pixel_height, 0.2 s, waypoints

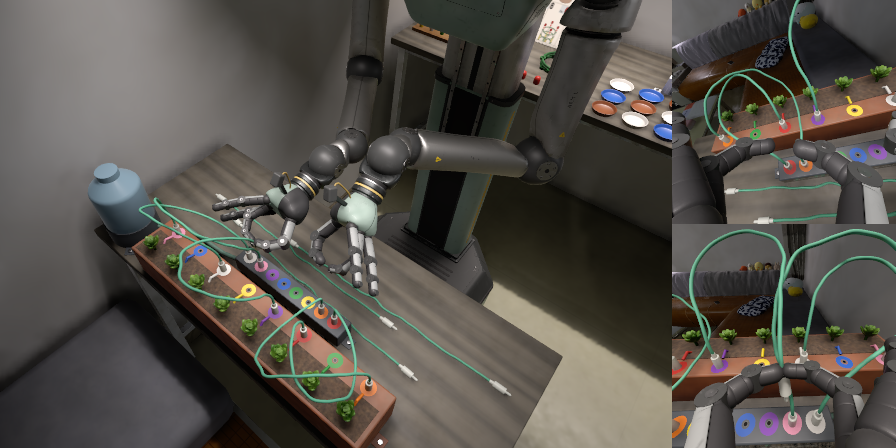R -168 709 545, -64 27 -72, -76 -5 65, 0, tips 0 -10 128, 23 103 128, 0 6 131, -23 103 128. L -20 666 457, -50 51 -70, -62 35 70, 18, tips 0 19 129, 23 -103 129, 0 -17 130, -23 -103 129. Base. Camera 855, 0 76 64, 100 0 0

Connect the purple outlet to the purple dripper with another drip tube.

R262244138495505508500t500519486i500500500m500470474r500500500 L357284168506509466501t500501500i500500500m500500500r500500499 B500501500
